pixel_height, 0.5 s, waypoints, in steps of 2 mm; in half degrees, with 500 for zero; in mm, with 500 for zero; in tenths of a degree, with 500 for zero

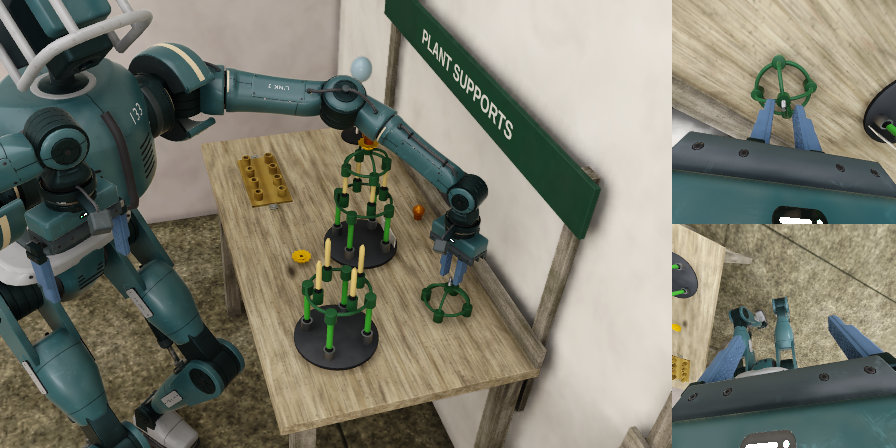R -314 680 730, 0 100 0, -58 0 -81, 110. L 280 1009 1098, -1 100 1, -66 -1 75, 25. Base. Camera 1740, 2 63 78, 100 -4 0

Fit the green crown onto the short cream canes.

R087267530 L450280357500500500489 B500500500
